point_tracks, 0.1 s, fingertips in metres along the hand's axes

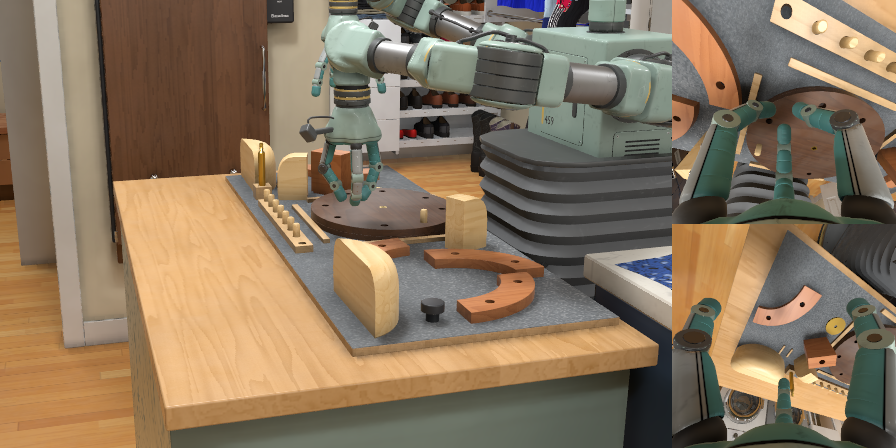R 17 -292 1998, 1 96 28, 27 27 -93, 142, tips 0 -82 147, 71 41 147, -71 41 147. L 29 -49 1569, 2 96 28, -92 -10 38, 23, tips 0 20 146, 17 -10 146, -17 -9 146. Base. Camera 479, 0 -96 -28
0: (342.5, 27.5, 1.965)
1: (332.7, 80.4, 2.073)
2: (353.7, 90.4, 1.923)
3 thumb: (0.000, -0.082, 0.147)
4 index: (0.071, 0.041, 0.147)
5 middle: (-0.071, 0.041, 0.147)
10: (351.5, 121.9, 1.535)
11: (340.2, 192.2, 1.577)
12: (364.4, 194.4, 1.561)
13 thumb: (0.000, 0.020, 0.146)
14 index: (0.017, -0.010, 0.146)
15 middle: (-0.017, -0.009, 0.146)
base: (0.000, 0.000, 0.000)

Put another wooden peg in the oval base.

0: (342.7, 27.4, 1.965)
1: (332.8, 80.3, 2.073)
2: (353.9, 90.3, 1.923)
10: (309.7, 128.0, 1.522)
11: (299.3, 198.4, 1.565)
12: (322.0, 201.4, 1.546)
13 thumb: (0.000, 0.019, 0.146)
14 index: (0.017, -0.009, 0.146)
15 middle: (-0.017, -0.010, 0.146)
